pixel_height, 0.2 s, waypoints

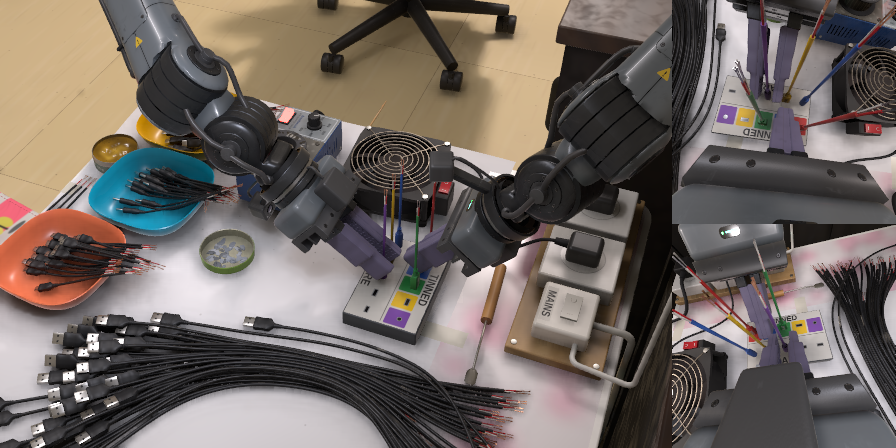R 39 731 687, 73 61 -30, -38 0 -92, 16. L 83 741 698, -60 76 25, 38 0 92, 0. Base. Camera 780, -1 70 71, 100 2 0

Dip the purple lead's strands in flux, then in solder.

R382262043500500500500 L419262029500501501501 B500500500
